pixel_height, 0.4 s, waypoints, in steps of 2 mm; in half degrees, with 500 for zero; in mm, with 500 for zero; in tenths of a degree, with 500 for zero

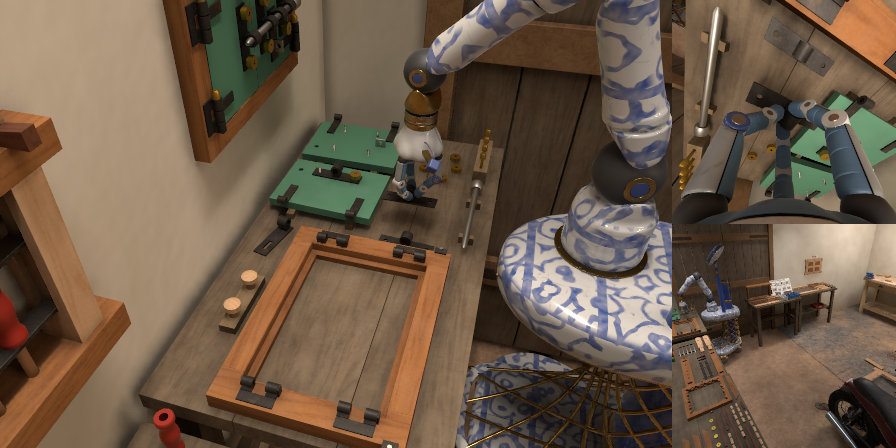R 145 666 912, -1 100 0, -94 -1 35, 9, tips 0 -8 146, 13 7 147, -14 7 147. Base. Camera 1557, -1 64 77, 100 1 0

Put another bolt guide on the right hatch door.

R379146456501497499491t500509495i484492491m516492491 B500500500
